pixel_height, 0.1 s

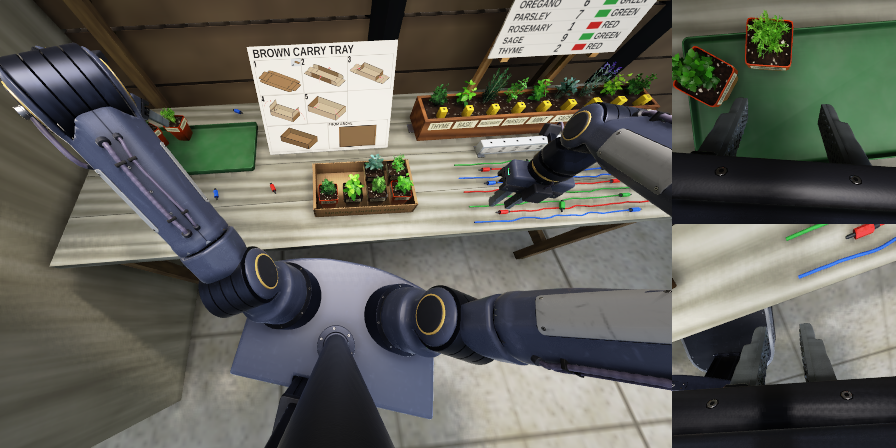R 401 479 260, 0 100 0, 98 0 -19, 26. L -542 492 538, 5 90 43, 100 -1 -10, 61. Base. Camera 642, 0 92 39, 100 0 0

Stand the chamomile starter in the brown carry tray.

R501201163 L145120148501500500500 B500500500
